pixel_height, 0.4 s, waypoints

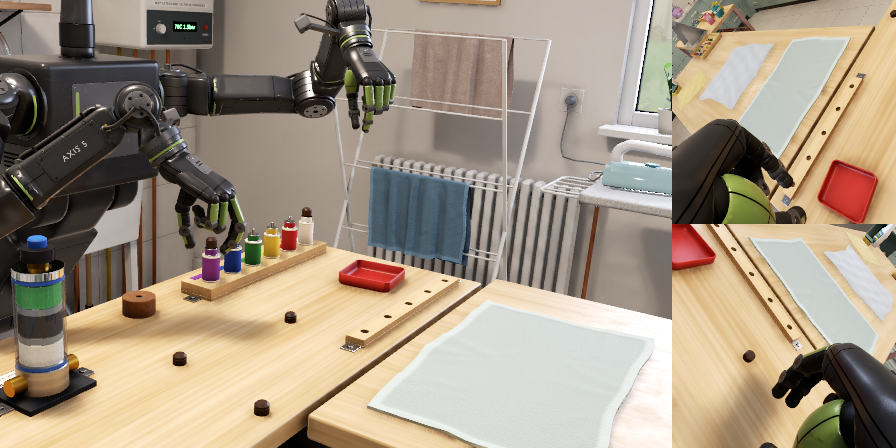R -172 346 1121, 0 100 0, 99 0 -10, 39, tips 15 20 124, 24 74 125, 6 74 125, -10 40 66, -21 39 59. L 58 194 1418, 0 100 0, -50 0 87, 8, tips 15 -30 125, 16 -64 126, 6 -43 74, -10 -40 66, -21 -39 59. Base. Camera 476, 2 26 96, 100 -6 0

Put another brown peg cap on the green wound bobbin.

R180319062499527499501t500499500i500500500m500500500r500500500l499500500 L360122283500500500501t500500500i500500500m500500500r500500500l500500499 B500500500
